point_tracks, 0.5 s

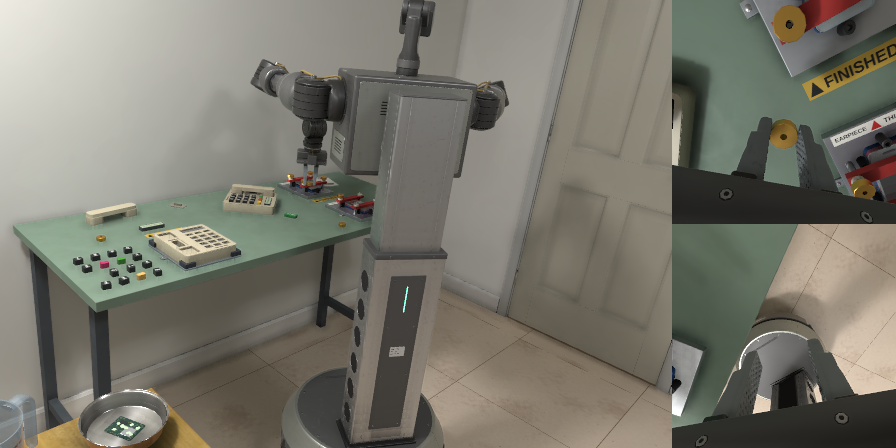R 321 -107 2095, -10 93 34, 99 13 -5, 46. L -100 -162 2142, -10 93 36, 99 7 11, 25. Base. Camera 692, 10 -93 -35
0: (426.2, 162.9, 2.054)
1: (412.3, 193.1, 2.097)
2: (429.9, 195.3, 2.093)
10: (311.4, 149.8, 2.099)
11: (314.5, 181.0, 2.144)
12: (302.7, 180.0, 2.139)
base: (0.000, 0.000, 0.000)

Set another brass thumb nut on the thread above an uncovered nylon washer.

0: (426.3, 163.0, 2.054)
1: (412.3, 193.1, 2.097)
2: (430.0, 195.3, 2.094)
10: (343.8, 154.9, 2.028)
11: (342.3, 185.7, 2.085)
12: (338.4, 187.8, 2.055)
